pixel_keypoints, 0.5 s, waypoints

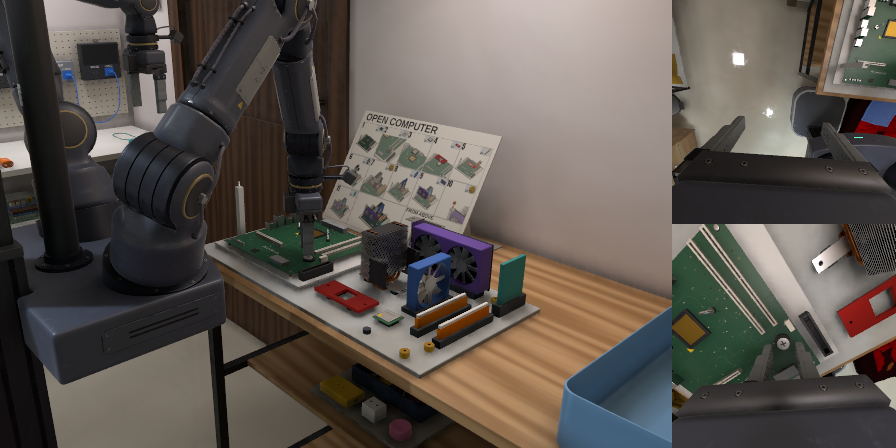R -59 44 1310, 0 94 35, 19 34 -92, 32. L -424 -271 1447, 0 94 34, 67 25 -70, 110. Base. Camera 1315, 0 -94 -34

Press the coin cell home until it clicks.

R470453504469531502473543506 L308239500327326500301315500 B500500500
